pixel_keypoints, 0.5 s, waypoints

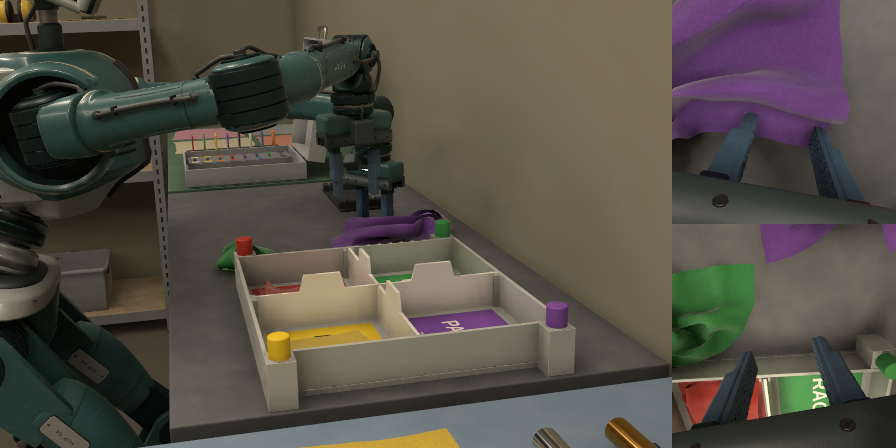R 32 -56 1281, 4 96 27, 93 -13 34, 50. L 75 -3 1533, 3 97 26, -72 -16 68, 47. Base. Camera 401, -4 -97 -25

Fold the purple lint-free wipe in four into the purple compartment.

R516334500 L537406501526496499550503502
